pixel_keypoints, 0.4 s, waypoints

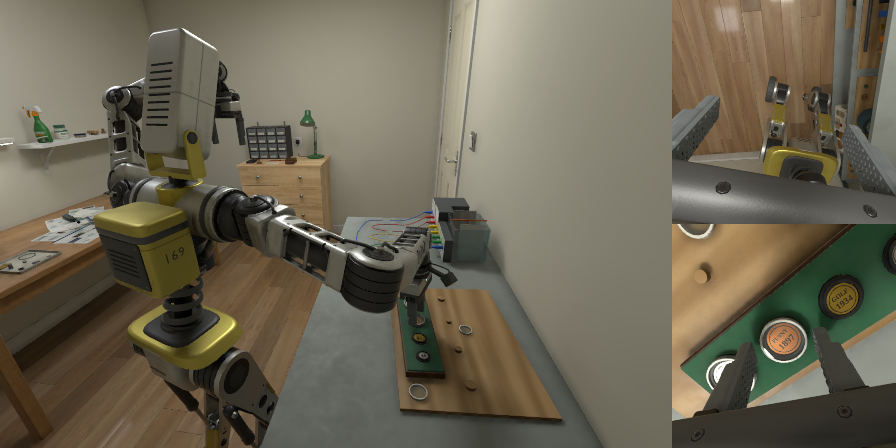R 207 231 817, 9 93 36, -51 36 -78, 52. L -359 -278 1061, 4 92 39, 88 15 -44, 110. Base. Camera 591, -4 -92 -39

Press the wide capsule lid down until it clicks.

R582572495583619500574643500 L386318500 B500500500
